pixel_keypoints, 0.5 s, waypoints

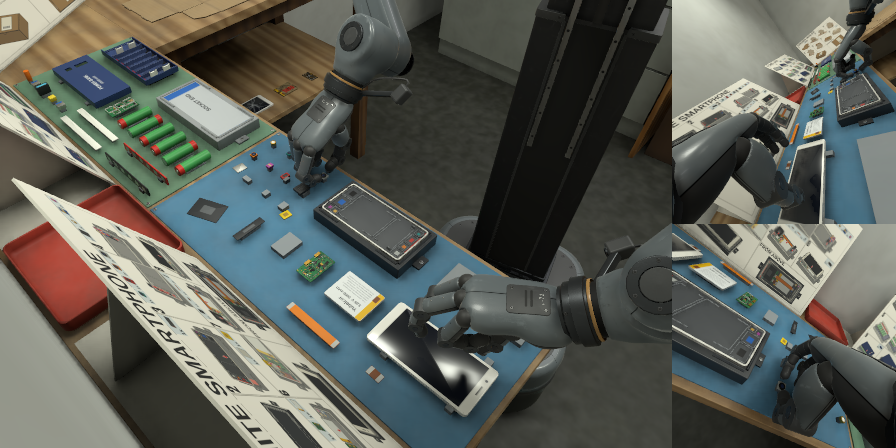R -24 -81 877, 1 67 74, -78 47 -41, 6, tips 17 30 107, 25 62 109, 6 44 75, -13 40 67. L 137 125 602, -33 58 75, 91 39 10, 60, tips 17 -8 124, 27 -84 125, 6 -85 124, -13 -41 67. Camera 604, -1 -67 -74

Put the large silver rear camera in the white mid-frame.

R482339502490423500479431503t500503500i500497500m500500500r500500500 L678583500650680500584640500t500501500i500500500m500500500r500500500
